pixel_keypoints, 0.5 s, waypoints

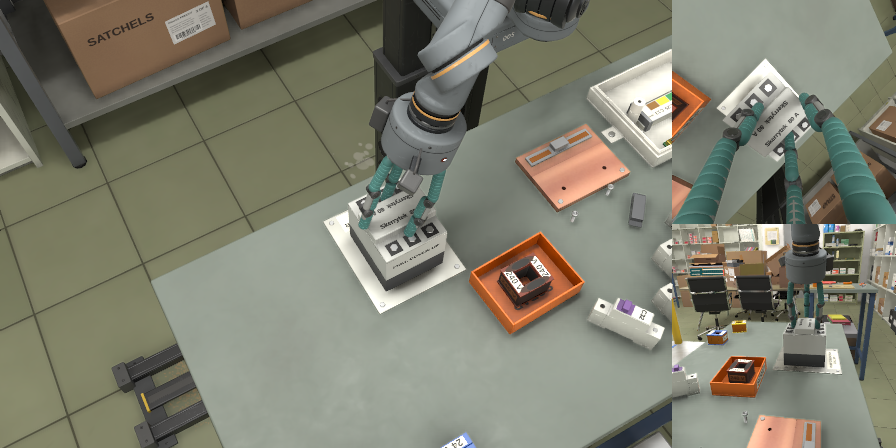R 77 -15 1076, -22 62 75, -86 24 -46, 64. Camera 2072, -5 -51 -86

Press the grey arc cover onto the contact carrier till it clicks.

R574407499571479499527498501
